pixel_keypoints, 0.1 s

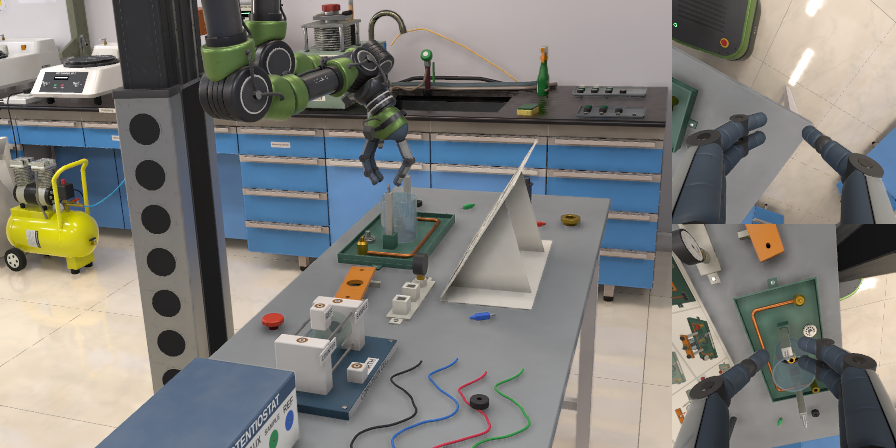R 110 -100 1768, 2 94 34, -87 -15 47, 30, tips 0 -24 146, 12 24 147, -12 23 146. L 104 -223 2203, 5 94 33, -6 -32 94, 38, tips 0 29 145, 12 -27 146, -12 -27 147. Base. Camera 651, -5 -95 -32

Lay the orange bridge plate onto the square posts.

R540360470559447466522441473t500482500i500517500m500518500 L537311498537375496540380499t500500500i500501500m500500500 B500500500
